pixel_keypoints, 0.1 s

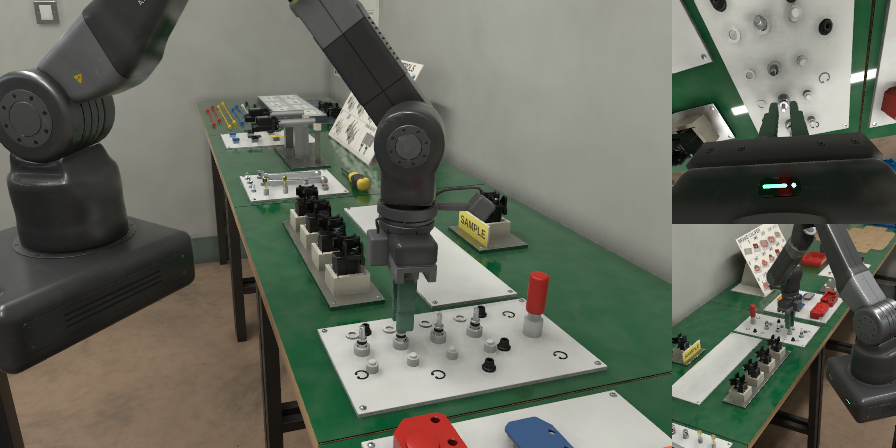R 83 115 719, 0 93 36, 11 35 -93, 16. Base. Camera 406, 0 -94 -35

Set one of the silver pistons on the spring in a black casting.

R568505502562627502568649502 B500500500
